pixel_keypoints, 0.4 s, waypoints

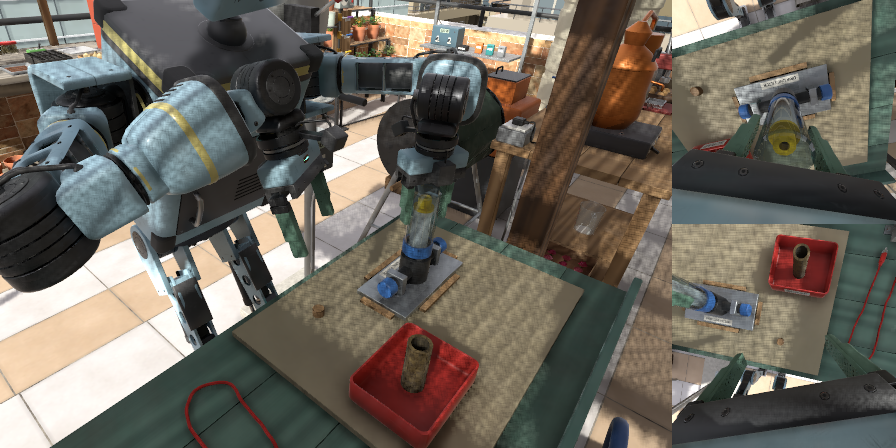R -33 5 655, 28 86 43, -30 50 -81, 110. L 158 -20 789, -4 84 54, 93 -17 34, 64. Base. Camera 566, 4 -84 -53

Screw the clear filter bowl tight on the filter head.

R451392499490473499461538499 L596389500588466525583499473 B500500500
